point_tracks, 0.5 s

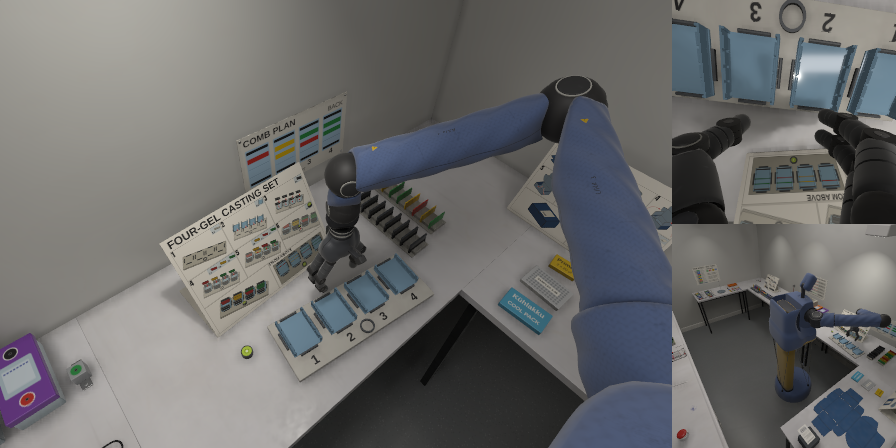R 3 131 1071, -5 64 76, -79 44 -42, 88, tips 0 -56 176, 15 54 178, -15 54 178. Base. Camera 1001, 5 -64 -77
0: (338.6, 244.8, 0.979)
1: (351.5, 261.8, 1.094)
2: (320.0, 281.5, 1.048)
3: (0.000, -0.056, 0.176)
4: (0.015, 0.054, 0.178)
5: (-0.015, 0.054, 0.178)
base: (0.000, 0.000, 0.000)

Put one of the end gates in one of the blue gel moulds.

0: (338.6, 244.9, 0.978)
1: (351.6, 261.9, 1.093)
2: (319.9, 281.6, 1.047)
4: (0.015, 0.055, 0.178)
5: (-0.015, 0.055, 0.178)
base: (0.018, -0.063, 0.020)
